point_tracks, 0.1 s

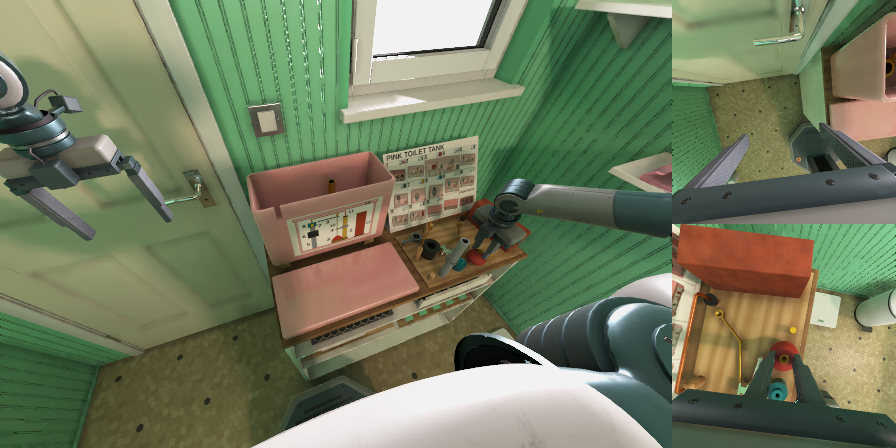R 489 89 754, 18 60 78, 37 69 -62, 32. L -417 -2 450, 0 67 74, 94 -25 23, 128. Base. Head -20 48. Camera 1469, 0 -67 -75
0: (493.5, 228.8, 0.660)
1: (474.5, 243.7, 0.770)
2: (486.6, 255.6, 0.737)
10: (75.8, 172.2, 0.361)
11: (168.1, 213.2, 0.467)
12: (83.1, 231.9, 0.433)
base: (0.000, 0.000, 0.000)
head: (-0.348, 0.838)

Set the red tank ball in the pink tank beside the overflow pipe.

0: (493.2, 228.7, 0.661)
1: (477.9, 247.3, 0.760)
2: (482.6, 251.9, 0.748)
10: (75.7, 172.2, 0.361)
11: (168.1, 213.1, 0.467)
12: (83.1, 231.9, 0.433)
